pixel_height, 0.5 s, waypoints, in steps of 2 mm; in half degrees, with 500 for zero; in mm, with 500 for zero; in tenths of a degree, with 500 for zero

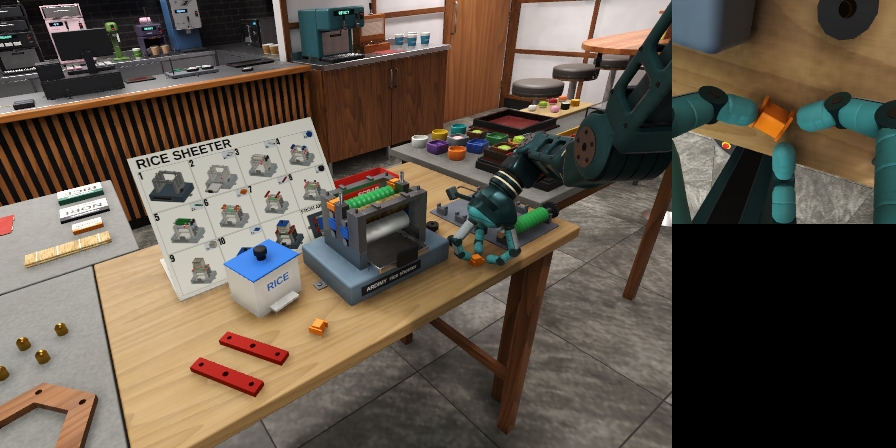R 267 501 715, -16 99 -5, 94 17 30, 32, tips 0 -30 137, 17 10 137, -21 12 135. Base. Camera 1311, -3 48 87, 100 7 0

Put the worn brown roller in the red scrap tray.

R478249416500500500510t500499500i509505500m495503501 B500500500
